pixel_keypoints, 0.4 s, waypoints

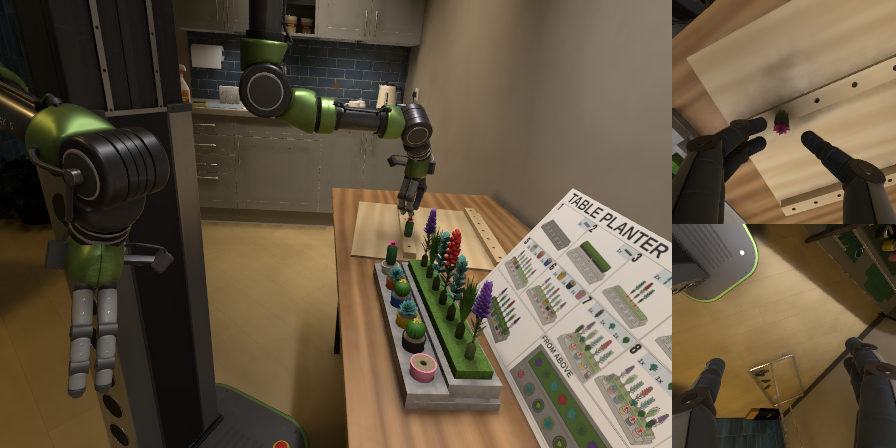R -302 152 442, -15 99 5, 63 14 -76, 126, tips 0 -75 146, 12 74 147, -12 74 147. L 205 -45 998, -7 91 40, 58 -29 76, 37, tips 0 27 145, 12 -27 147, -12 -26 146. Base. Camera 453, 6 -92 -40

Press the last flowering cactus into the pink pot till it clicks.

R261541500243656500255730499i500500500m500500500 L579435514576494509569502517t500494499i500506498m500505499 B500500500
